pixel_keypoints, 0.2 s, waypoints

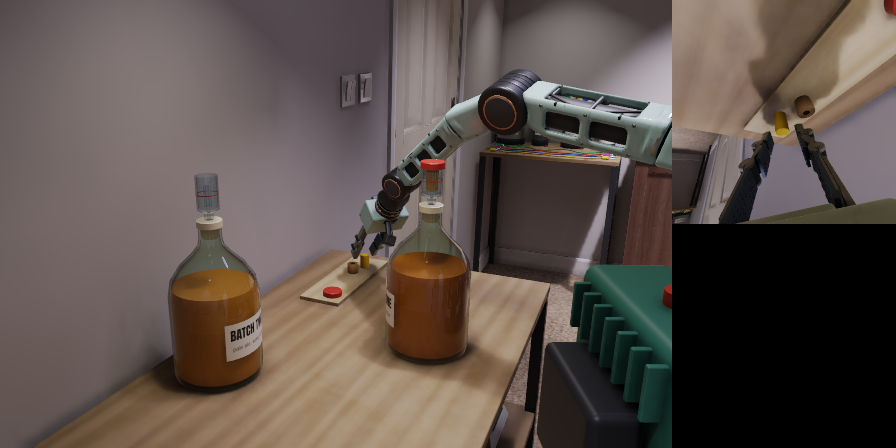R 76 65 1568, -25 56 79, -92 13 -38, 40. Base. Camera 579, -1 -96 -29

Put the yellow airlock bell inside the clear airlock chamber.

R543497500535535497521538502 B500500500
